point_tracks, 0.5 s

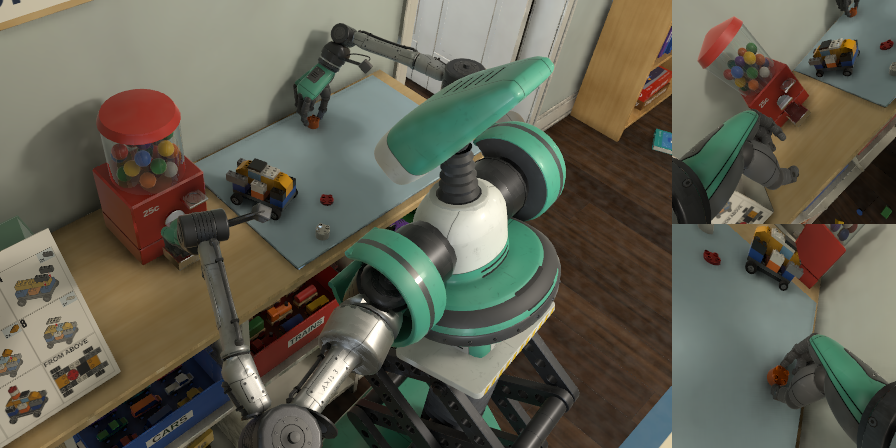R -58 -271 1790, -5 69 72, -76 44 -48, 17, tips 15 25 125, 15 69 126, 6 44 74, -10 40 66, -22 39 59. L -242 66 1250, -6 69 72, 45 67 -60, 29, tips 15 -17 124, 15 -77 125, 6 -44 74, -10 -41 66, -22 -39 60. Base. Camera 1140, 6 -69 -72
0: (313.7, 77.8, 1.703)
1: (317.7, 114.5, 1.799)
2: (306.6, 119.7, 1.781)
3: (0.015, 0.025, 0.125)
4: (0.015, 0.069, 0.126)
5: (0.006, 0.044, 0.074)
6: (-0.010, 0.040, 0.066)
7: (-0.022, 0.039, 0.059)
10: (193.6, 213.1, 1.163)
11: (204.0, 269.5, 1.235)
12: (194.9, 250.4, 1.264)
13: (0.015, -0.017, 0.124)
14: (0.015, -0.077, 0.125)
15: (0.006, -0.044, 0.074)
16: (-0.010, -0.041, 0.066)
17: (-0.022, -0.039, 0.060)
base: (0.000, 0.000, 0.000)

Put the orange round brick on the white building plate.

0: (309.4, 61.3, 1.623)
1: (311.6, 102.2, 1.713)
2: (304.3, 104.5, 1.705)
3: (0.017, 0.045, 0.119)
4: (0.017, 0.050, 0.120)
5: (0.006, 0.044, 0.068)
6: (-0.010, 0.040, 0.060)
7: (-0.020, 0.039, 0.055)
10: (193.6, 213.1, 1.163)
11: (204.1, 269.6, 1.235)
12: (194.9, 250.4, 1.264)
15: (0.007, -0.043, 0.074)
17: (-0.021, -0.040, 0.059)
